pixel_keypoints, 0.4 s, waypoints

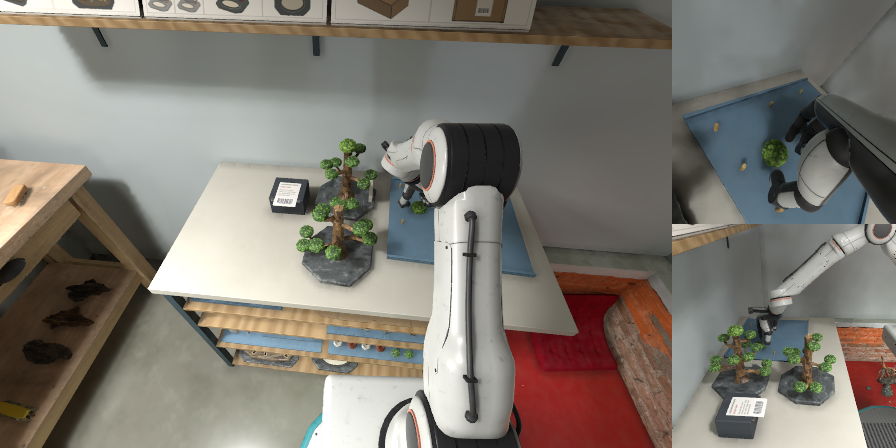R 280 -73 1028, -4 56 83, 95 -23 20, 35, tips 22 27 162, 22 105 164, 9 62 105, -14 57 94, -30 55 85. Base. Camera 786, 0 -65 -76

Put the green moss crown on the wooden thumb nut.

R590442537575478535586473533t500500500i500500500m500500500r500500500l501499499 B500500500
